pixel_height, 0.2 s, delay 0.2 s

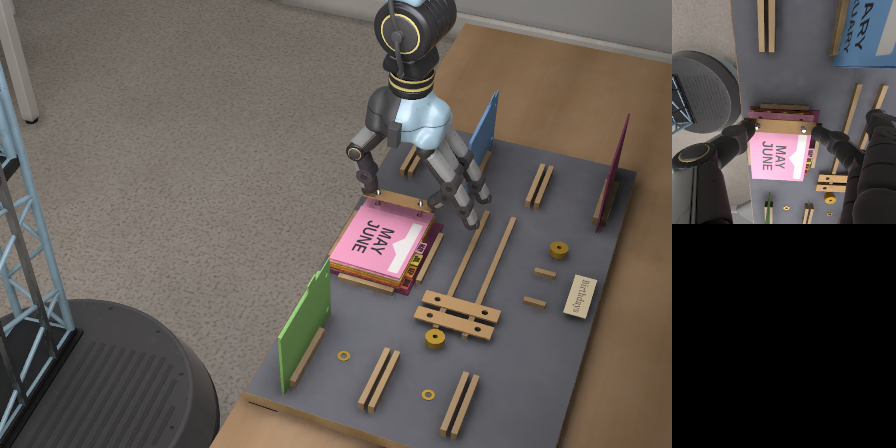R 88 920 1088, -2 100 -1, 92 2 -39, 76, tips 0 -51 176, 30 111 168, 0 48 175, -30 111 167. Camera 1002, -1 67 74, 100 1 0

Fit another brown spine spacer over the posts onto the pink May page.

R402197065500500500499t500499500i500500500m500500501r500500500
